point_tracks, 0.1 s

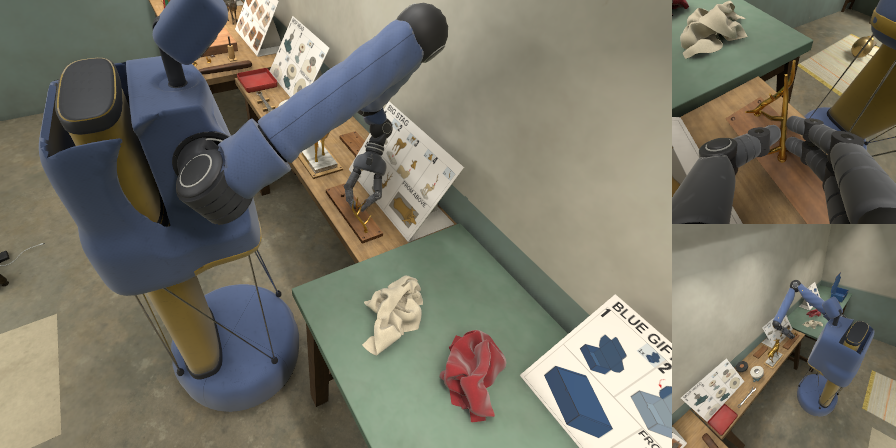R 76 -66 1342, -28 96 4, -94 -29 19, 6, tips 0 -16 176, 15 13 178, -15 13 179. Base. Camera 1773, 2 -69 -72
0: (367.8, 169.0, 1.337)
1: (361.2, 204.4, 1.339)
2: (353.8, 202.3, 1.344)
3: (0.000, -0.016, 0.176)
4: (0.015, 0.013, 0.178)
5: (-0.015, 0.013, 0.179)
base: (0.000, 0.000, 0.000)

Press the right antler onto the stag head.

0: (367.8, 169.0, 1.337)
1: (360.4, 204.2, 1.340)
2: (354.7, 202.6, 1.344)
3: (0.000, -0.017, 0.176)
4: (0.015, 0.012, 0.178)
5: (-0.015, 0.012, 0.179)
